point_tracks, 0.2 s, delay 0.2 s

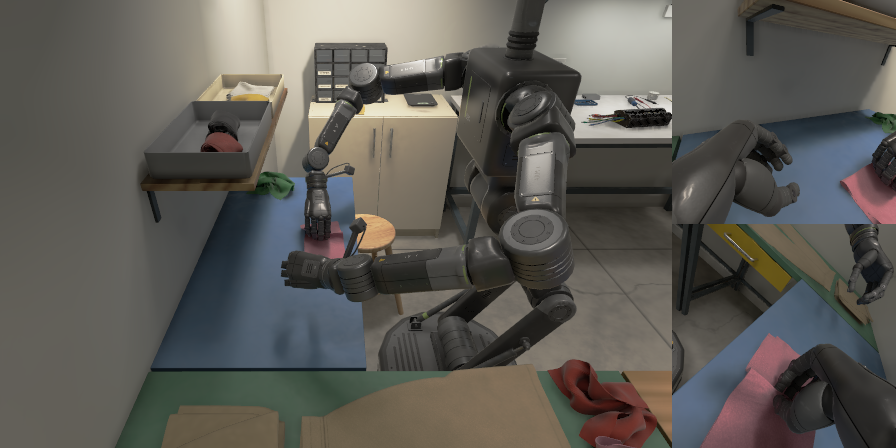R -35 32 1252, 0 85 52, 10 52 -85, 0, tips 16 42 121, 21 56 124, 4 57 124, -12 54 122, -28 56 110. L -69 96 963, -7 17 98, 98 22 3, 23, tips 15 -28 124, 21 -65 125, 4 -66 125, -13 -66 121, -28 -68 109. Base. Camera 1538, 0 -84 -55
0: (322.4, 198.5, 1.190)
1: (323.0, 231.9, 1.261)
2: (323.4, 235.5, 1.244)
3: (0.016, 0.042, 0.121)
4: (0.021, 0.056, 0.124)
5: (0.004, 0.057, 0.124)
6: (-0.012, 0.054, 0.122)
7: (-0.028, 0.056, 0.110)
10: (304.9, 260.0, 0.845)
11: (314.0, 266.4, 0.963)
12: (296.0, 262.4, 0.962)
13: (0.015, -0.028, 0.124)
14: (0.021, -0.065, 0.125)
15: (0.004, -0.066, 0.125)
16: (-0.013, -0.066, 0.121)
17: (-0.028, -0.068, 0.109)
base: (0.000, 0.000, 0.000)

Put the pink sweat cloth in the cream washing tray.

0: (322.3, 191.2, 1.174)
1: (322.9, 225.5, 1.245)
2: (323.4, 229.1, 1.228)
3: (0.016, 0.047, 0.119)
4: (0.021, 0.052, 0.122)
5: (0.004, 0.055, 0.124)
6: (-0.012, 0.053, 0.122)
7: (-0.028, 0.055, 0.110)
10: (305.1, 260.0, 0.845)
11: (314.2, 266.4, 0.963)
12: (296.1, 262.4, 0.962)
17: (-0.027, -0.068, 0.109)
